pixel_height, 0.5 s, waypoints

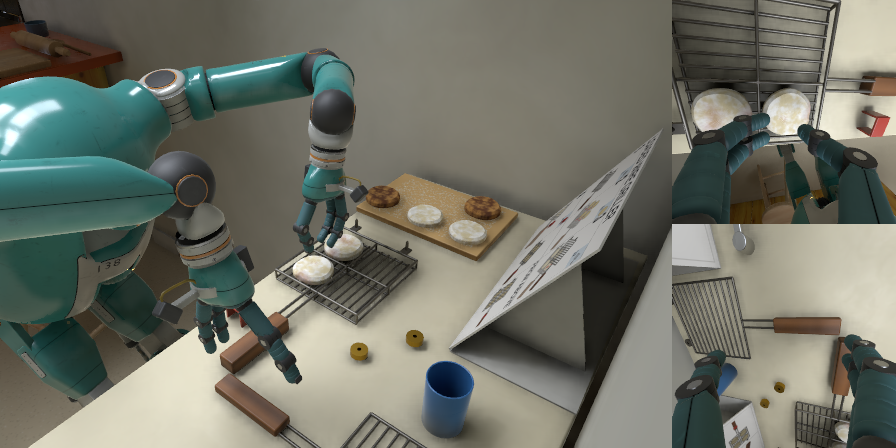R -107 494 445, 24 96 -13, -75 27 61, 126, tips 0 -75 146, 12 74 147, -12 74 147. L -31 537 747, -11 98 -14, -62 -18 -76, 30, tips 0 24 145, 12 -23 146, -12 -23 146. Base. Camera 608, 0 56 83, 100 0 0

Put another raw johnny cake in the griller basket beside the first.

R249352114t500500500i500500500m500500500 L315241071505500496501t500500500i500501500m500501500 B500500500
